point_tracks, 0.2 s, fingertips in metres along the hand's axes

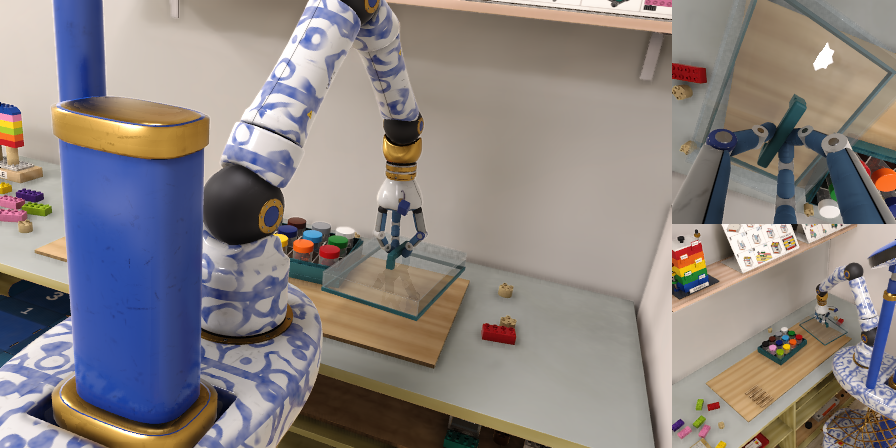R 123 51 1229, -1 95 32, -86 -18 48, 7, tips 0 -18 145, 6 6 143, -6 6 142. Base. Camera 625, 10 -93 -36
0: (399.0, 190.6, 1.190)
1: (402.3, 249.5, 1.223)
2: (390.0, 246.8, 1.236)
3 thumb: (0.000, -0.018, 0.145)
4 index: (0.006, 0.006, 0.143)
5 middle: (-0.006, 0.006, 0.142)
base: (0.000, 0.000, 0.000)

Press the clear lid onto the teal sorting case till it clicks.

0: (391.0, 175.4, 1.202)
1: (392.1, 234.3, 1.233)
2: (383.8, 232.2, 1.244)
3 thumb: (0.000, 0.002, 0.134)
4 index: (-0.011, -0.007, 0.129)
5 middle: (0.010, -0.006, 0.129)
